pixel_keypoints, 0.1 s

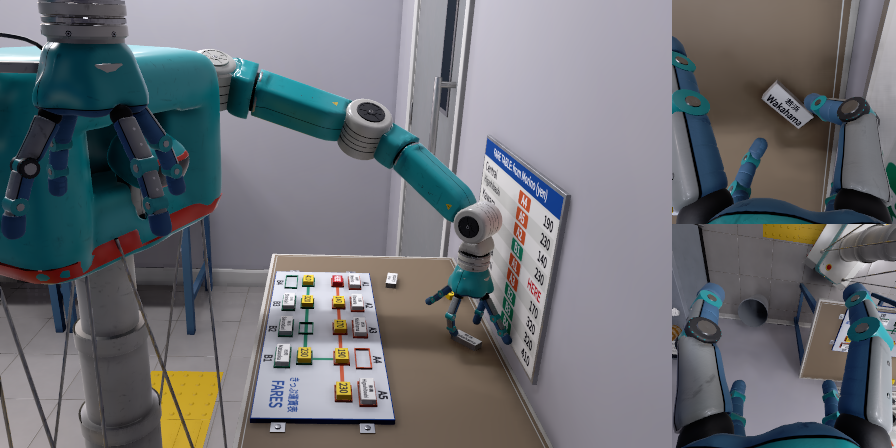R -191 -19 472, -3 94 34, 60 -26 76, 126, tips 0 -73 123, 72 0 123, 0 72 123, -72 0 123. L 255 197 1126, -3 94 35, 76 -21 62, 55, tips 0 34 124, 95 0 109, 0 -34 123, -94 0 111. Base. Camera 1435, 3 -94 -35

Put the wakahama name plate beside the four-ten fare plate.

R253239500i500500500 L634564501640638502615657499i501500499m500501500r496500496 B500500500
